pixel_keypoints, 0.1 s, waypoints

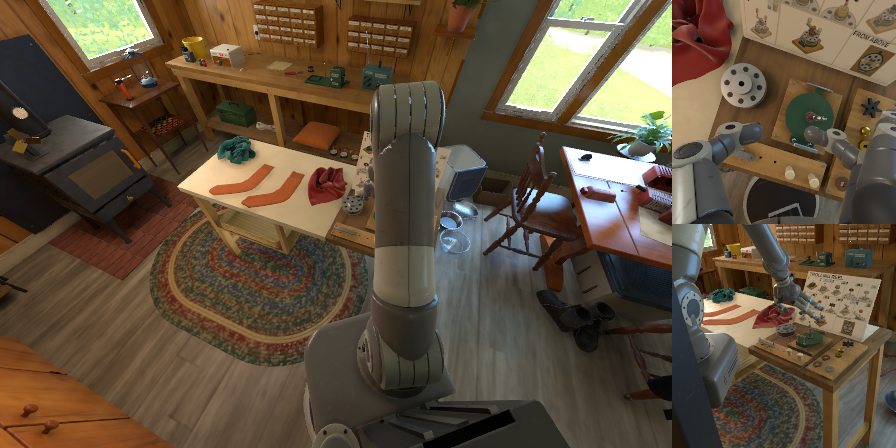R 171 -109 1019, 7 24 97, 99 8 -9, 51, tips 0 -38 160, 30 123 158, 0 36 163, -30 124 157. Base. Camera 894, 0 -61 -79

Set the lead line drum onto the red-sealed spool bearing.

R528432552515449541532446553t500500500i500502498m500500500r500500500 B501500500
